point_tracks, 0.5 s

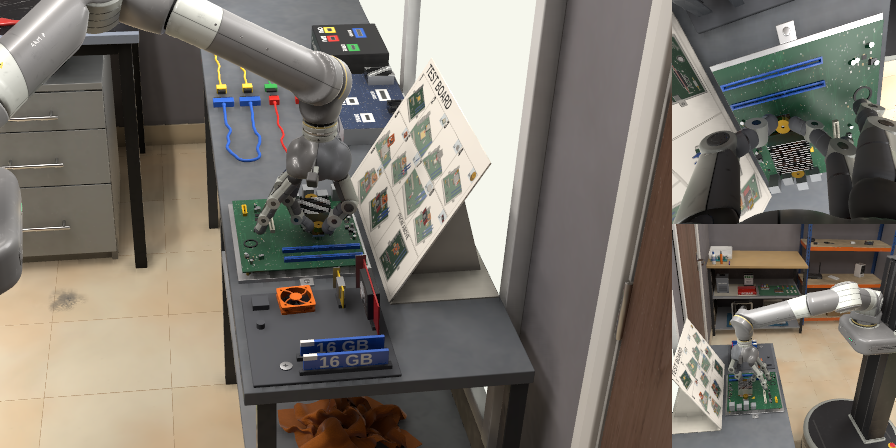R -33 -3 2008, -3 85 52, -99 -11 12, 13, tips 0 -20 174, 30 98 175, 0 16 176, -30 95 176. Camera 1106, 3 -85 -52
0: (318.0, 162.4, 1.945)
1: (325.7, 222.4, 2.006)
2: (307.5, 220.4, 2.010)
3: (0.000, -0.020, 0.174)
4: (0.030, 0.098, 0.175)
5: (0.000, 0.016, 0.176)
6: (-0.030, 0.095, 0.176)

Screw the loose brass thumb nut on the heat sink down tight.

0: (317.9, 162.4, 1.946)
1: (322.1, 222.0, 2.007)
2: (310.9, 220.7, 2.010)
3: (0.000, 0.003, 0.163)
5: (0.000, -0.019, 0.156)
6: (-0.030, 0.095, 0.177)
